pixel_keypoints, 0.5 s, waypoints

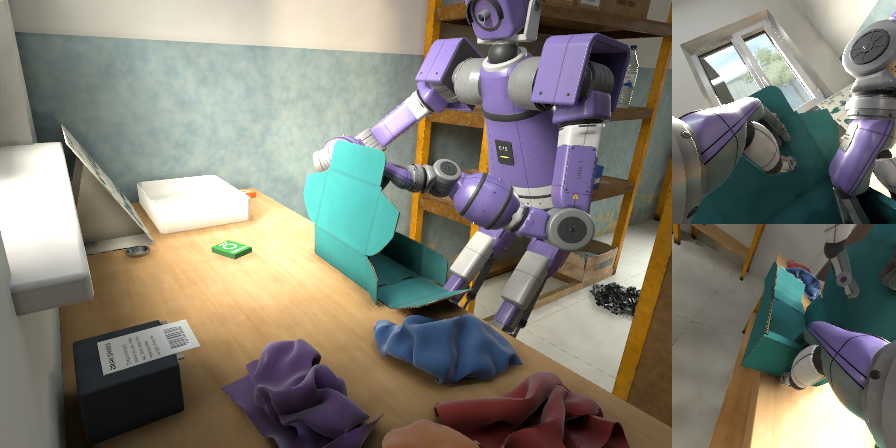R 20 47 1087, -2 96 28, 26 28 -92, 3, tips 6 42 123, 21 57 123, 4 62 123, -13 67 121. L 32 -74 973, -81 59 1, 54 74 40, 27, tips 15 -26 125, 21 -67 125, 4 -68 125, -13 -67 122. Base. Camera 1155, 2 -94 -33

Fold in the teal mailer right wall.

R508460502506527499508530506t507526488i500492497m500492497r500496499 L520389447494463461477444462t500500500i500500500m500500500r500499500 B500500500
